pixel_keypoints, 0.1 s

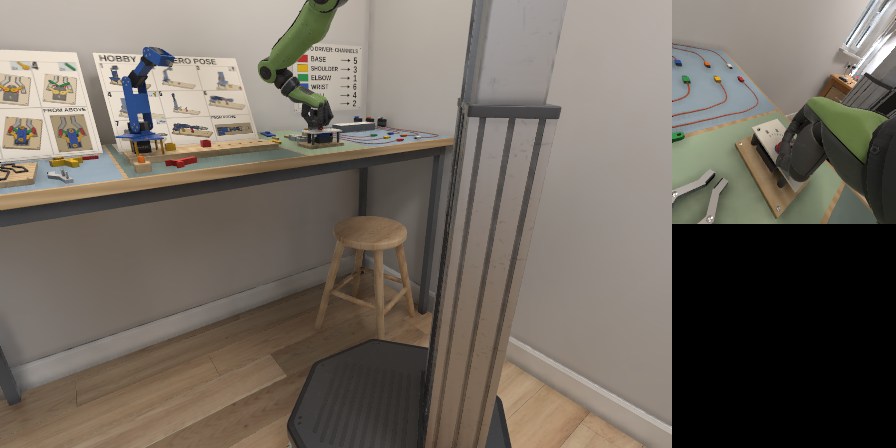R -48 -299 1125, 19 84 50, 93 1 -37, 0, tips 18 41 105, 20 51 106, 7 45 63, -10 43 56. Base. Camera 990, 0 -93 -37

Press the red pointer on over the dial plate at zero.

R475292496480352497489350494t499490501i498513502m500497507r500499506 B500500500
